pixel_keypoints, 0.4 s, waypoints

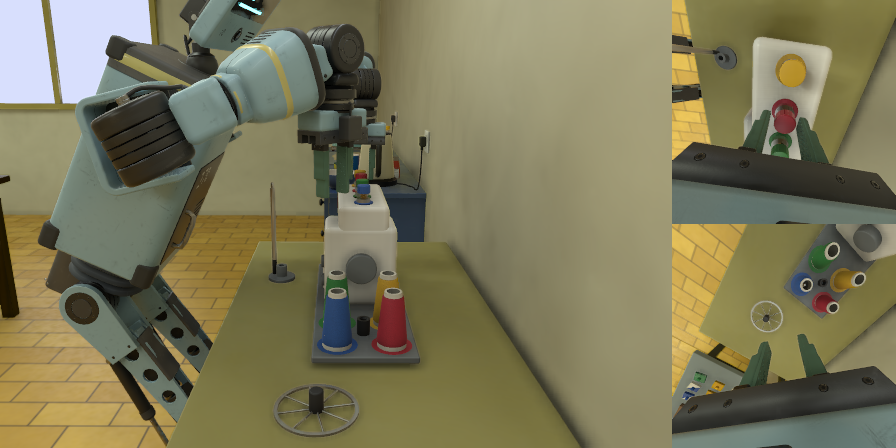R -5 -58 855, 0 96 26, 64 -20 74, 38. L 59 -119 1286, -1 96 27, 100 3 -9, 38. Base. Camera 517, 0 -96 -27

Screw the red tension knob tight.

R496329500 L525348500528425501520424499 B500500500
